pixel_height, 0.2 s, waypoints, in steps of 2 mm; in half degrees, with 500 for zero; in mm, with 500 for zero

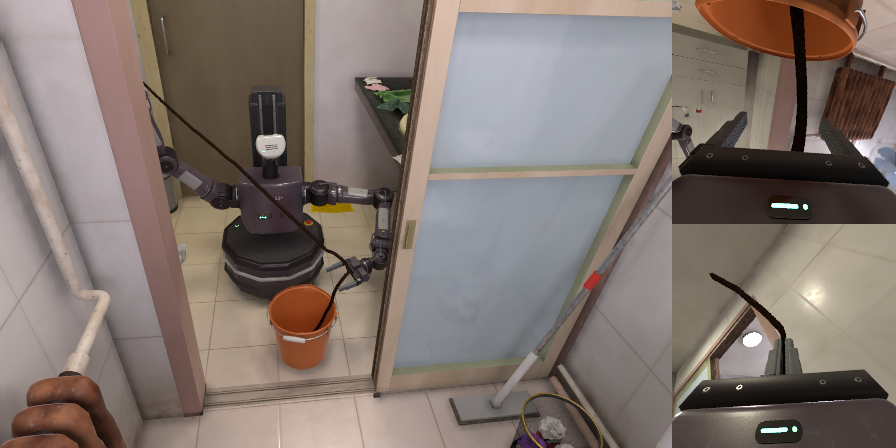R -704 299 1387, 3 -82 -57, -67 41 -62, 4. L 45 1161 1310, -89 14 -43, 45 9 -89, 104. Camera 1556, 2 56 83, 100 -4 0

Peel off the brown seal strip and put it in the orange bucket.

R097037629500501500497 L334278197500501500500
